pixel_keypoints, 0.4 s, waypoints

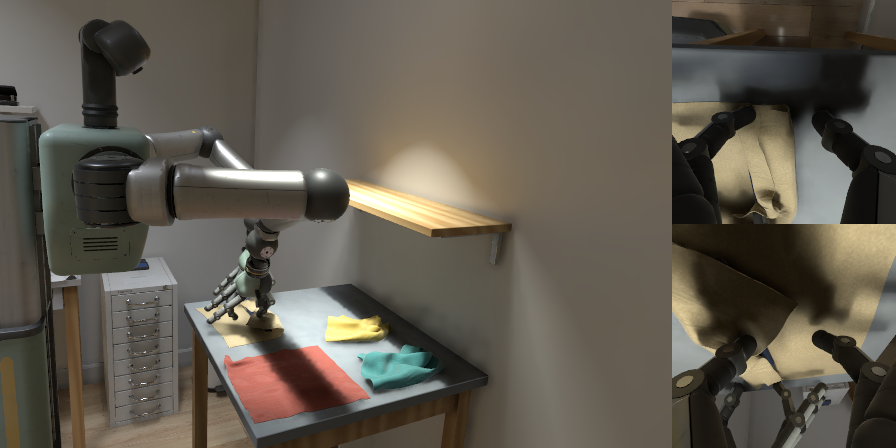R -235 239 1273, -24 82 51, -90 1 -44, 48, tips 0 -33 144, 23 103 129, 0 32 147, -23 101 131. L -249 215 1424, -10 97 21, 90 -1 44, 49, tips 0 34 145, 23 -103 129, 0 -32 146, -23 -100 131. Base. Camera 560, 7 -97 -22

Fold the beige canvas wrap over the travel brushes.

R418580505424628506396633503t500500501i500500499m500500500r500501499 L417550500428606502403608499t500499501i500500500m500498502r500497498 B500500500
